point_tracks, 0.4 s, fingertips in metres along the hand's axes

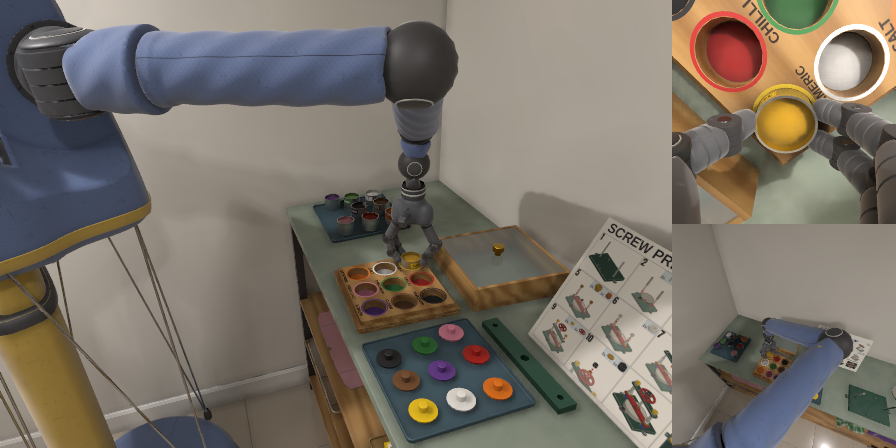R 202 86 1284, 6 88 48, -86 -20 47, 45, tips 0 -34 176, 15 34 178, -15 32 177. Camera 749, -6 -88 -47
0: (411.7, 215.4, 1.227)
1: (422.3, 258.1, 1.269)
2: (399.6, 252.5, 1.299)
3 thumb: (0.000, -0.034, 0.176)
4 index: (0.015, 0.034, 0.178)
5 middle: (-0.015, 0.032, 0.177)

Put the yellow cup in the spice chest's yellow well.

0: (411.8, 215.5, 1.227)
1: (424.3, 258.7, 1.267)
2: (397.8, 252.1, 1.302)
3 thumb: (0.000, -0.040, 0.176)
4 index: (0.015, 0.038, 0.178)
5 middle: (-0.015, 0.038, 0.178)
